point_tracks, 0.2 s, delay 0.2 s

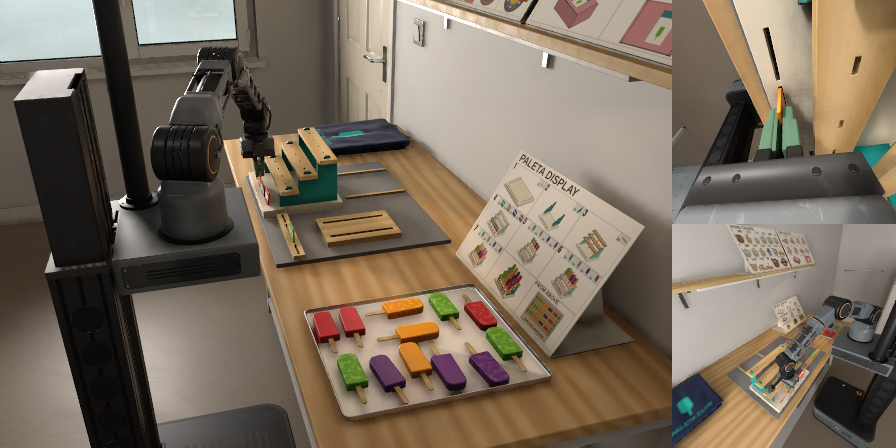R -231 -159 1859, 4 93 36, 97 -12 22, 3. Base. Camera 775, -1 -89 -45
0: (255.0, 131.0, 1.816)
1: (254.5, 170.7, 1.856)
2: (262.1, 169.9, 1.861)
base: (0.000, 0.000, 0.000)

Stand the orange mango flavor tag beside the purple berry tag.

0: (255.0, 132.1, 1.818)
1: (255.0, 171.7, 1.859)
2: (261.7, 171.0, 1.863)
